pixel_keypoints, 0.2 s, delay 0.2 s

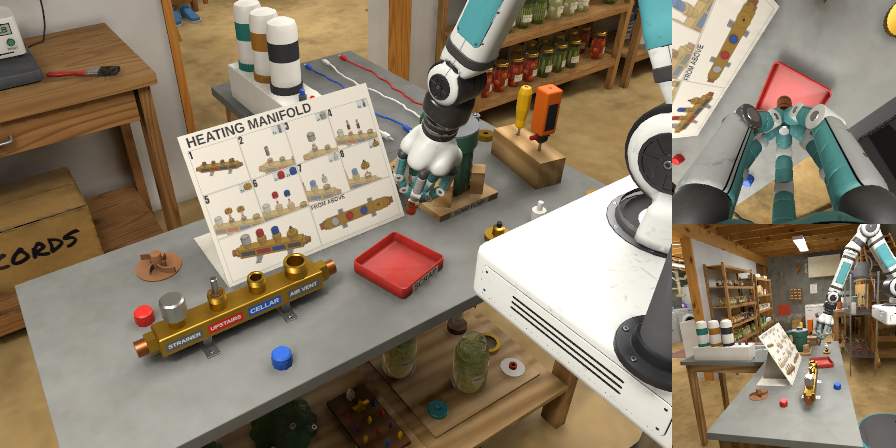R 148 -59 1106, -14 64 76, 29 76 -58, 6, tips 0 -11 147, 11 -4 146, 7 9 147, -6 9 147, -10 -4 147. Base. Camera 783, -4 -81 -59

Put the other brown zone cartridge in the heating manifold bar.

R543390469525460467534478464t501518488i481507487m485480482r515480483l523508483 B500500500
